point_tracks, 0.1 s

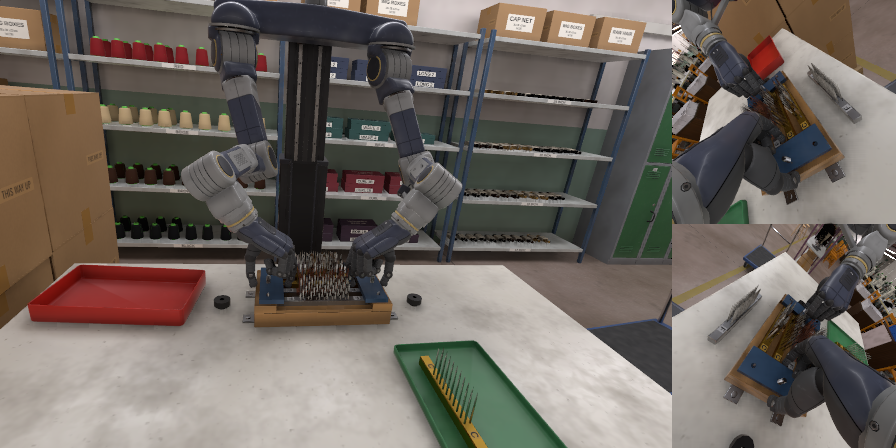R -128 113 737, -10 94 33, 98 4 18, 34, tips 16 13 125, 15 80 125, 7 43 74, -10 40 66, -22 39 60. L 66 117 773, -6 94 33, 98 0 17, 34, tips 15 -13 124, 15 -80 126, 6 -44 74, -10 -41 66, -21 -40 59. Base. Camera 417, 8 -94 -33
0: (273.2, 223.0, 0.698)
1: (256.4, 279.9, 0.732)
2: (284.0, 280.3, 0.742)
3: (0.016, 0.013, 0.125)
4: (0.015, 0.080, 0.125)
5: (0.007, 0.043, 0.074)
6: (-0.010, 0.040, 0.066)
7: (-0.022, 0.039, 0.060)
10: (372.7, 225.0, 0.733)
11: (379.7, 279.1, 0.778)
12: (354.4, 279.7, 0.768)
13: (0.015, -0.013, 0.124)
14: (0.015, -0.080, 0.126)
15: (0.006, -0.044, 0.074)
16: (-0.010, -0.041, 0.066)
17: (-0.021, -0.040, 0.059)
base: (0.000, 0.000, 0.000)

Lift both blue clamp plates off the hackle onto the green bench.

0: (273.2, 223.0, 0.698)
1: (258.1, 279.9, 0.733)
2: (282.3, 280.3, 0.741)
3: (0.015, 0.017, 0.125)
4: (0.015, 0.076, 0.125)
7: (-0.021, 0.039, 0.059)
10: (372.7, 225.1, 0.733)
11: (378.0, 279.2, 0.777)
12: (356.0, 279.7, 0.769)
13: (0.015, -0.018, 0.124)
14: (0.015, -0.075, 0.125)
15: (0.006, -0.044, 0.073)
16: (-0.010, -0.041, 0.065)
17: (-0.021, -0.039, 0.059)
